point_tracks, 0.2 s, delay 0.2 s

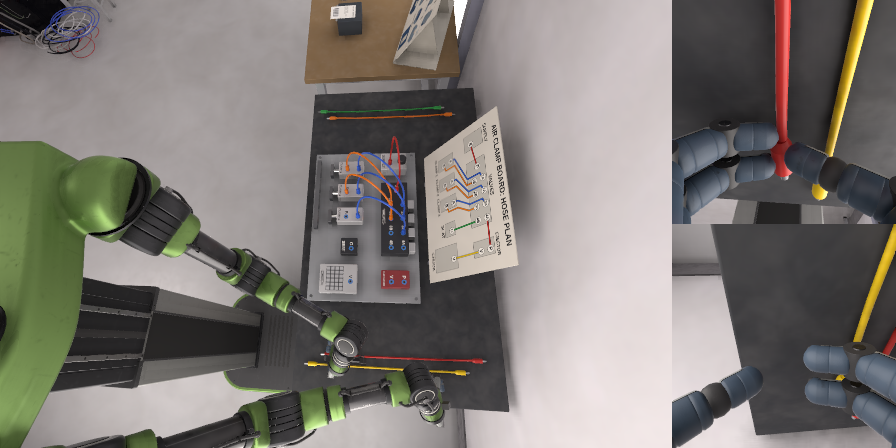R 311 515 1014, 44 23 87, -7 -96 29, 25, tips 0 -21 130, 12 20 131, -12 20 130. L -18 429 1111, -22 24 95, -15 95 -27, 4, tips 0 9 127, 12 -12 130, -12 -12 132. Base. Camera 2014, -11 -33 -94
0: (430.7, 404.4, 0.910)
1: (439.8, 403.2, 1.008)
2: (437.4, 386.8, 1.021)
3: (0.000, -0.021, 0.130)
4: (0.012, 0.020, 0.131)
5: (-0.012, 0.020, 0.130)
10: (338.0, 358.8, 0.998)
11: (329.0, 357.4, 1.108)
12: (330.1, 349.7, 1.114)
13: (0.000, 0.009, 0.127)
14: (0.012, -0.012, 0.130)
15: (-0.012, -0.012, 0.132)
base: (0.000, 0.000, 0.000)

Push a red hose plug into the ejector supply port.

0: (423.4, 387.4, 0.925)
1: (433.0, 387.9, 1.022)
2: (430.8, 371.9, 1.035)
3: (0.000, -0.022, 0.130)
10: (303.5, 357.6, 1.002)
11: (298.1, 355.2, 1.114)
12: (299.3, 348.9, 1.119)
13: (0.000, 0.000, 0.123)
14: (0.012, -0.004, 0.126)
15: (-0.012, -0.002, 0.126)
